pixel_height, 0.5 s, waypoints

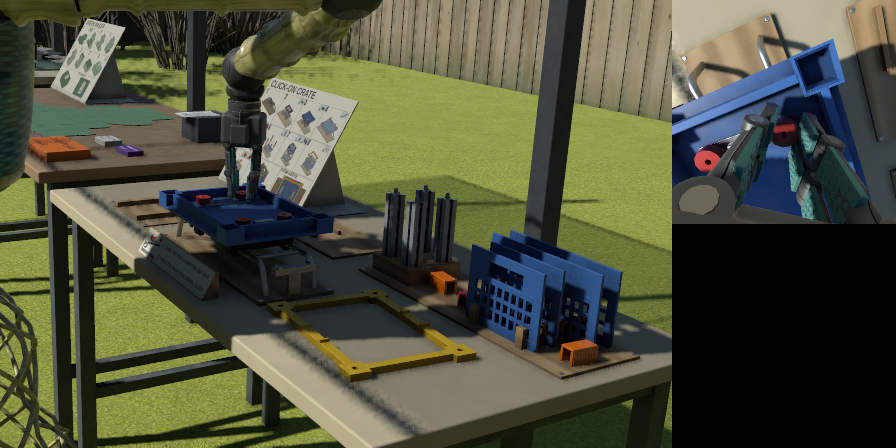R -161 434 1770, 0 100 -1, 99 0 -12, 23. Base. Camera 562, 1 27 96, 100 -5 0

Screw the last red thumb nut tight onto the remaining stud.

R242185130501614501494 B500500500
